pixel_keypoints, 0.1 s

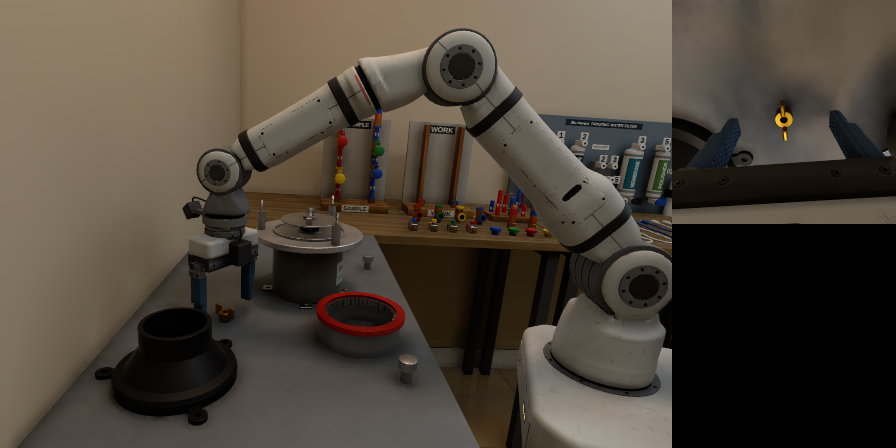R -187 131 733, -6 97 24, 53 -17 83, 94. Camera 1175, 6 -97 -25

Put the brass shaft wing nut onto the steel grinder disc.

R389525505371638526405614485
